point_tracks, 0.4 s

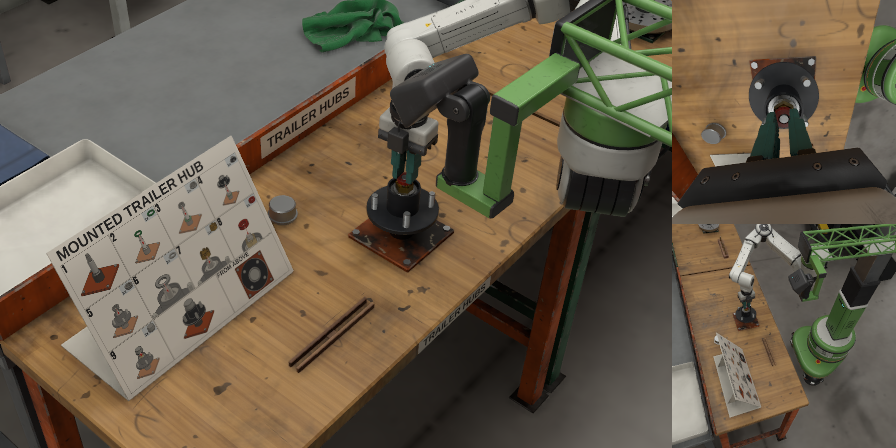R 127 -95 1763, 0 73 68, 83 38 -40, 18. Base. Camera 1280, 0 -74 -68
0: (408.1, 118.2, 1.681)
1: (395.5, 167.5, 1.770)
2: (413.3, 174.9, 1.755)
base: (0.000, 0.000, 0.000)

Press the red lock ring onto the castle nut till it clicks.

0: (408.2, 118.5, 1.683)
1: (395.5, 167.9, 1.771)
2: (413.3, 175.3, 1.756)
